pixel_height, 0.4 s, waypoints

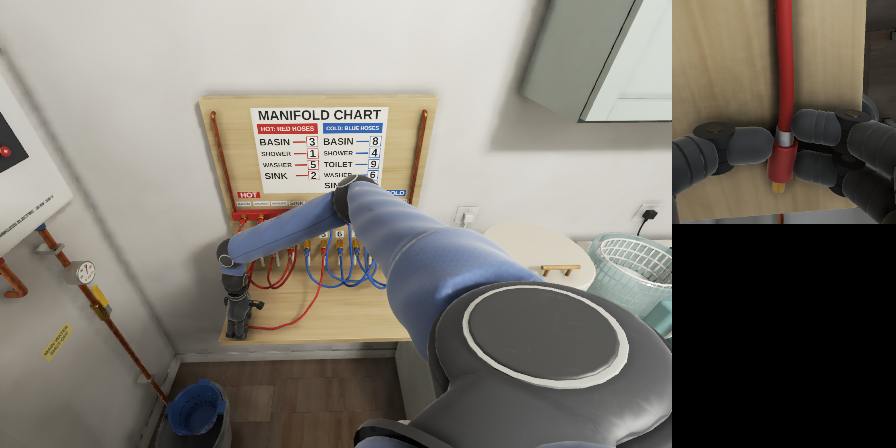R -335 976 670, -7 100 1, -15 0 -99, 10, tips 0 -18 157, 15 13 158, -15 16 160. Base. Head -48 37. Camera 978, 0 60 80, 100 0 0

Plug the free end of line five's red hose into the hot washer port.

R242324015500500500490t500512493i500490496m500489495 B500500500 E502500
